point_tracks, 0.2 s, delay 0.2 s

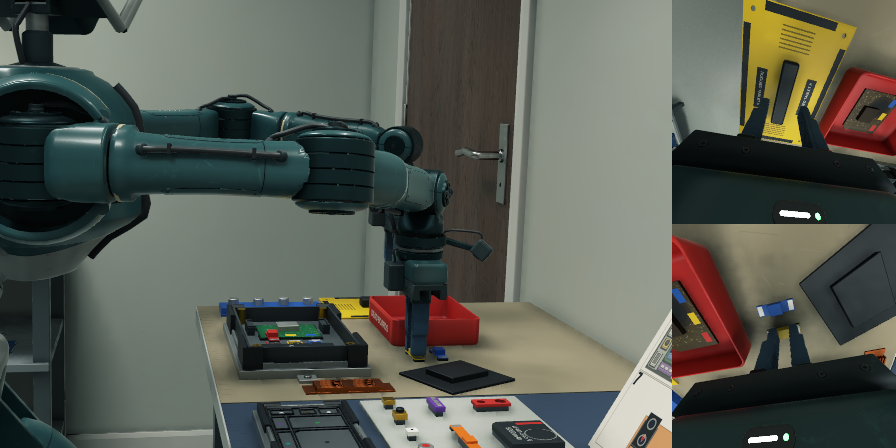R 109 164 1367, -3 99 14, 20 14 -97, 16. L 96 78 1654, -4 99 14, 20 15 -97, 41. Base. Camera 371, 3 -99 -14
0: (418.4, 256.3, 1.350)
1: (411.2, 339.9, 1.384)
2: (418.4, 346.6, 1.349)
10: (397.0, 198.3, 1.637)
11: (398.1, 274.3, 1.624)
12: (388.8, 267.2, 1.683)
base: (0.000, 0.000, 0.000)

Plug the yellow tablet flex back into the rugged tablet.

0: (418.4, 246.0, 1.348)
1: (412.0, 330.7, 1.377)
2: (417.5, 335.6, 1.351)
